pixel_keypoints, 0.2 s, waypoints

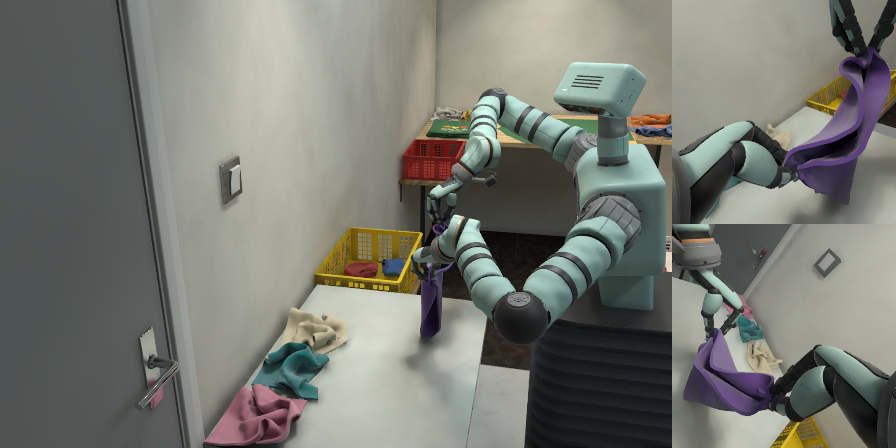R 260 -8 1632, -5 94 34, -99 0 -15, 0, tips 10 25 104, 17 36 103, 6 39 106. L 220 123 1534, 18 72 67, 88 18 -43, 0, tips 12 -31 105, 18 -42 105, 3 -42 105. Base. Camera 997, -3 -93 -36

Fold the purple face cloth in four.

R604429505604497506593497505t505522492i499490495m498492495 L584509497592568492584565493t504476489i498515492m501507496 B500500500
